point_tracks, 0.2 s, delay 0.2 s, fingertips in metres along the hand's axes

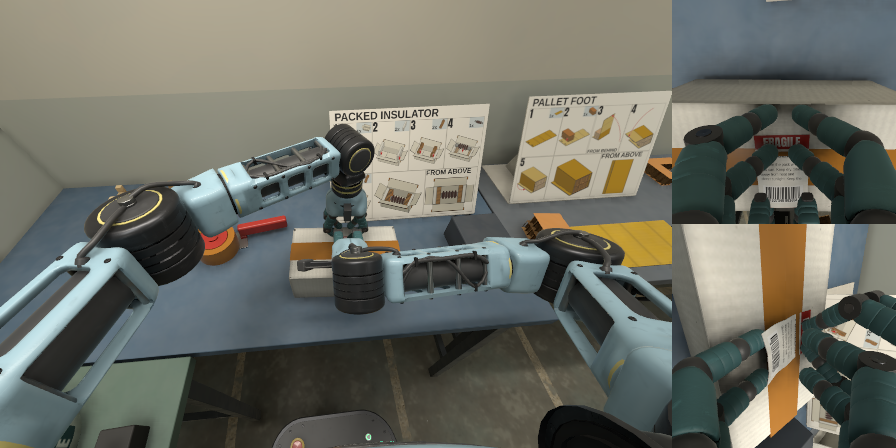R 23 62 562, -2 -5 100, -3 -100 -5, 26, tips 19 -20 130, 19 21 131, -19 21 131, -19 -20 131. L 21 16 613, 0 63 77, 100 -2 2, 10, tips 19 14 131, 19 -13 131, -19 -13 130, -19 12 130. Base. Head -6 50. Camera 1410, 0 -64 -77
0: (350.7, 263.8, 0.442)
1: (346.2, 262.7, 0.563)
2: (345.6, 241.5, 0.561)
3 thumb: (0.019, -0.020, 0.130)
4 index: (0.019, 0.021, 0.131)
5 middle: (-0.019, 0.021, 0.131)
6 ring: (-0.019, -0.020, 0.131)
10: (345.5, 192.5, 0.521)
11: (350.4, 229.6, 0.614)
12: (337.4, 229.9, 0.613)
13 thumb: (0.019, 0.014, 0.131)
14 index: (0.019, -0.013, 0.131)
15 middle: (-0.019, -0.013, 0.130)
16 ring: (-0.019, 0.012, 0.130)
base: (0.000, 0.000, 0.000)
head: (-0.105, 0.871)

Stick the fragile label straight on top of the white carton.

0: (350.7, 265.0, 0.441)
1: (346.3, 266.8, 0.562)
2: (345.5, 239.8, 0.559)
3 thumb: (0.019, -0.029, 0.130)
4 index: (0.019, 0.020, 0.130)
5 middle: (-0.019, 0.020, 0.131)
6 ring: (-0.019, -0.026, 0.130)
10: (345.3, 193.8, 0.524)
11: (350.2, 230.4, 0.617)
12: (337.4, 230.7, 0.617)
15 middle: (-0.019, -0.014, 0.131)
16 ring: (-0.019, 0.014, 0.131)
